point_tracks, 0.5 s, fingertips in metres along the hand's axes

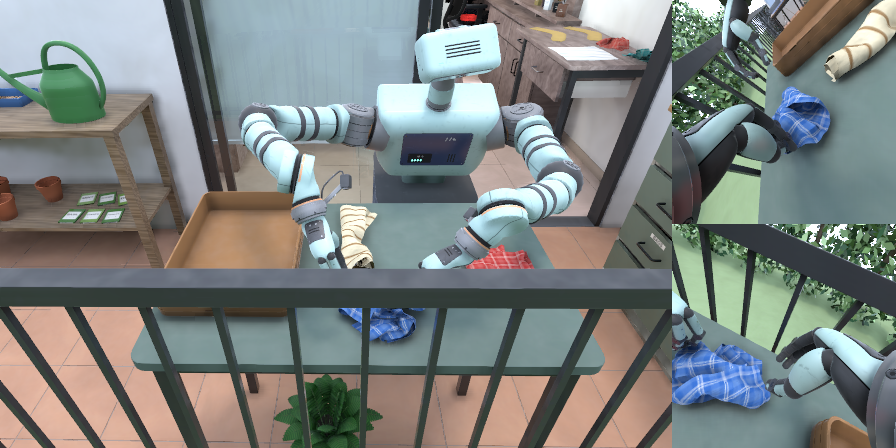R 13 91 783, 44 73 52, -4 59 -81, 27, tips 12 20 105, 18 59 105, 3 59 106. L 181 130 819, -5 82 57, 96 -12 26, 0, tips 10 -44 100, 17 -35 101, 3 -46 104. Base. Camera 1468, -2 -81 -59
0: (311.4, 224.8, 0.721)
1: (342.4, 264.1, 0.802)
2: (341.7, 281.6, 0.764)
3 thumb: (0.012, 0.020, 0.105)
4 index: (0.018, 0.059, 0.105)
5 middle: (0.003, 0.059, 0.106)
10: (440.9, 241.3, 0.751)
11: (433.7, 290.1, 0.822)
12: (424.3, 291.8, 0.817)
13 thumb: (0.010, -0.044, 0.100)
14 index: (0.017, -0.035, 0.101)
15 middle: (0.003, -0.046, 0.104)
base: (0.000, 0.000, 0.000)

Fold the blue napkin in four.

0: (308.1, 221.8, 0.722)
1: (340.0, 261.2, 0.803)
2: (339.3, 278.5, 0.765)
10: (441.7, 234.6, 0.742)
11: (434.4, 284.3, 0.814)
12: (425.0, 286.1, 0.808)
13 thumb: (0.017, -0.062, 0.089)
14 index: (0.016, -0.027, 0.095)
15 middle: (0.004, -0.037, 0.100)
